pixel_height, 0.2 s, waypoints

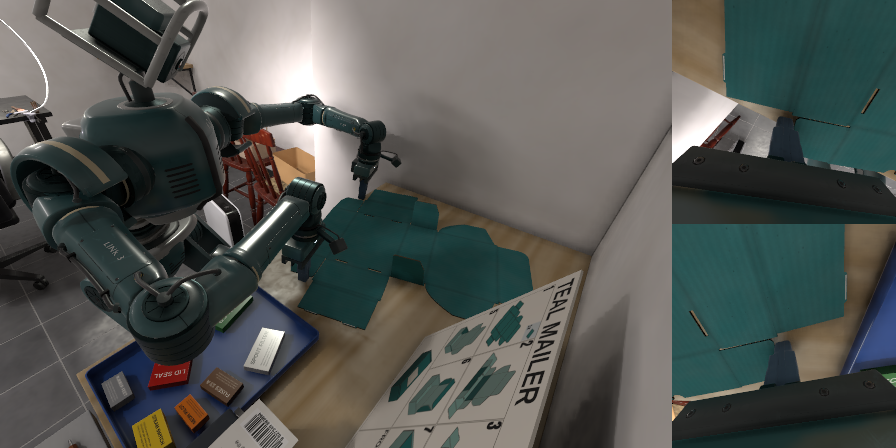R -67 499 524, -7 100 3, -39 0 -92, 0. L 91 499 898, -8 100 3, -39 -1 -92, 0. Base. Camera 512, 1 56 83, 100 -1 0

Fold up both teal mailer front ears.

R303275010500500500501 L361195011500500500501
